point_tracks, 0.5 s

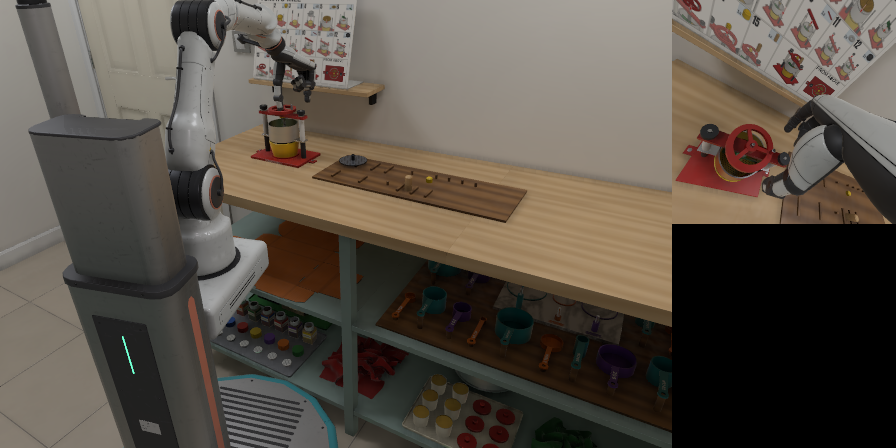R -139 -412 1665, 3 88 47, 67 -37 64, 69, tips 22 4 177, 22 127 178, 9 62 106, -14 57 94, -30 56 85. Base. Camera 1495, -3 -88 -48
0: (290.7, 62.7, 1.609)
1: (283.5, 102.6, 1.637)
2: (302.9, 97.0, 1.694)
3: (0.022, 0.004, 0.177)
4: (0.022, 0.127, 0.178)
5: (0.009, 0.062, 0.106)
6: (-0.014, 0.057, 0.094)
7: (-0.030, 0.056, 0.085)
base: (0.000, 0.000, 0.000)

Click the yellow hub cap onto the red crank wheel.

0: (315.2, 72.3, 1.577)
1: (311.6, 112.1, 1.612)
2: (322.5, 107.5, 1.656)
3: (0.022, 0.023, 0.172)
4: (0.023, 0.104, 0.161)
